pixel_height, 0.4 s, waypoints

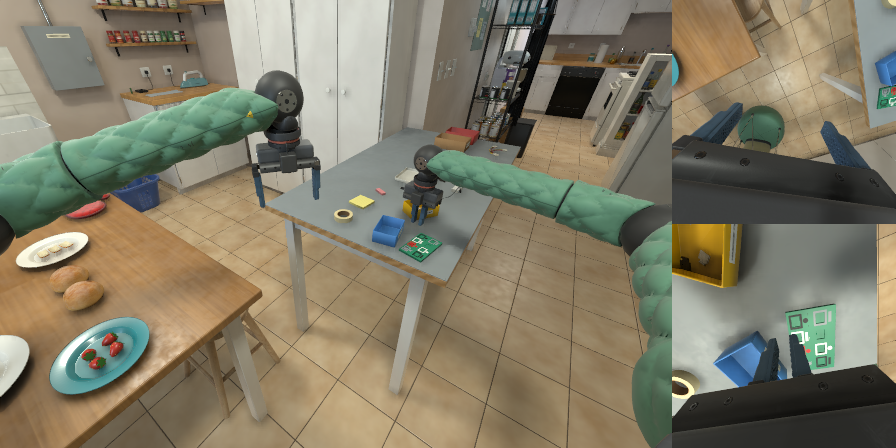R 271 520 797, 0 100 0, 73 0 -68, 16. L -104 310 568, 0 100 0, 95 0 30, 110. Camera 589, 0 56 83, 100 0 0

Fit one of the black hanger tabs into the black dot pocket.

R424197068500481500500 L289196279500500500500
